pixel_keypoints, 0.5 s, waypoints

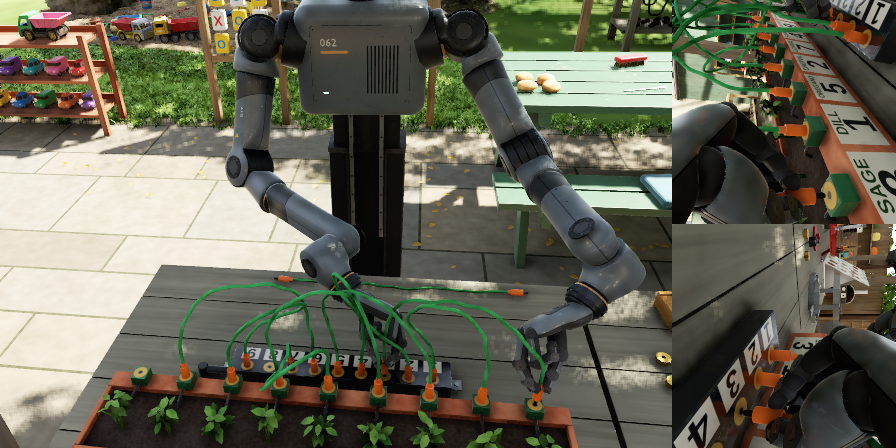R 88 253 1066, 5 97 -22, 99 -6 -8, 4, tips 16 37 123, 25 60 125, 6 56 124, -14 43 56. L 324 253 909, -9 99 -12, 100 9 -2, 3, tips 16 -36 124, 24 -56 125, 6 -56 125, -14 -43 56. Base. Camera 879, -4 -83 -56

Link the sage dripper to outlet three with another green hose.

R542609505540704505550704505t504524490i499488496m500489494r500499501 L705621500707735500695733500t504474489i499514494m500513493r500501501 B500500500
